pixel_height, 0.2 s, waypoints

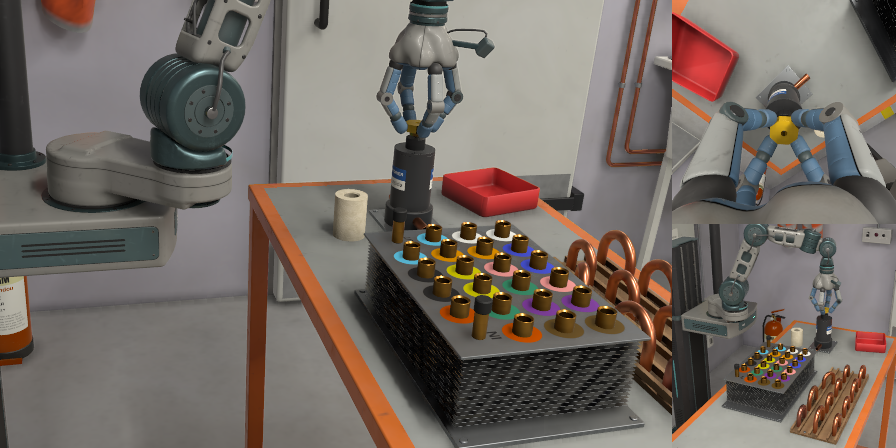R 151 354 1318, 0 100 0, -95 0 -31, 33, tips 0 -26 156, 26 0 157, 0 26 157, -26 0 157. Base. Camera 531, 2 38 93, 100 -6 0

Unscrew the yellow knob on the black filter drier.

R416122177500527500506t500496500i505500500m500504500r496500500 B500500500
